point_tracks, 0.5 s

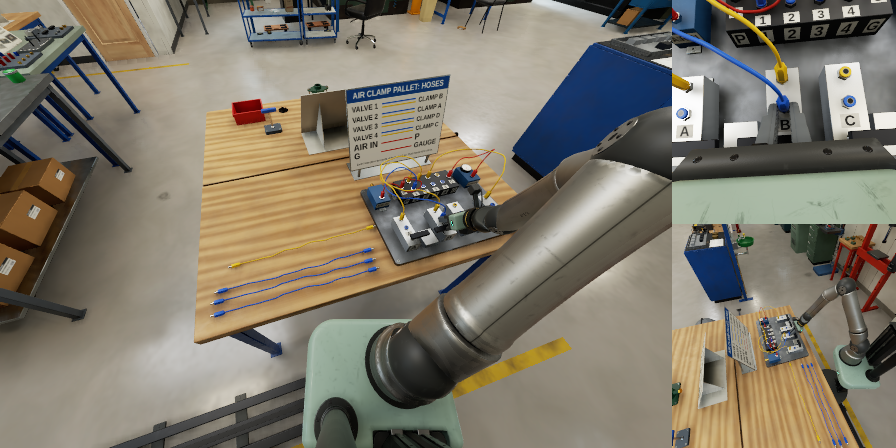R 383 -19 788, -19 -3 98, 95 -24 17, 13. Base. Head 0 55. Camera 713, 0 -58 -82
0: (470.4, 218.0, 0.671)
1: (439.7, 218.7, 0.786)
2: (447.9, 216.4, 0.791)
base: (0.000, 0.000, 0.000)
head: (0.001, 0.958)

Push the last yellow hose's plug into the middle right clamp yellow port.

0: (471.7, 217.4, 0.666)
1: (439.2, 218.8, 0.780)
2: (450.2, 215.9, 0.787)
